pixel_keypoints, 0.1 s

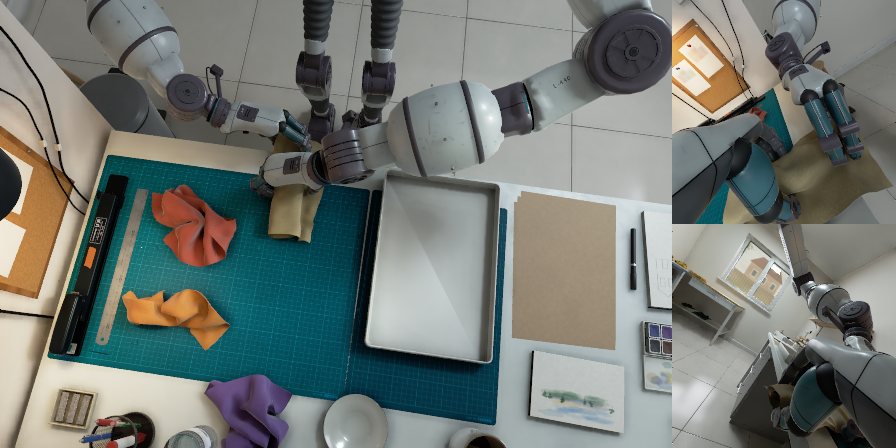R -95 -182 1134, 51 39 76, 81 7 -58, 32, tips 21 32 153, 29 84 155, 6 86 155. L -99 -81 1082, -3 30 95, 100 8 0, 68, tips 21 -14 153, 30 -102 154, 6 -103 154. Base. Camera 1038, 1 -29 -96

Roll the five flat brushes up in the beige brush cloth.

R425333503447378504467379501t500499500i500501500m500500499 L450410500475446500432441500t500500500i500500500m500500500 B500500500
